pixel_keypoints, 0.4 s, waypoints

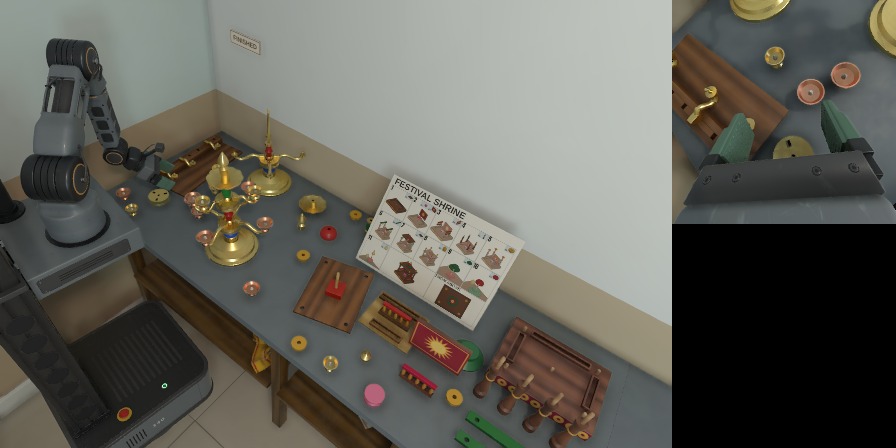R -581 -166 1536, 65 36 66, 28 70 -66, 84. Base. Camera 1879, 9 -71 -70

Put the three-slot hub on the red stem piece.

R288418511320430511320458510
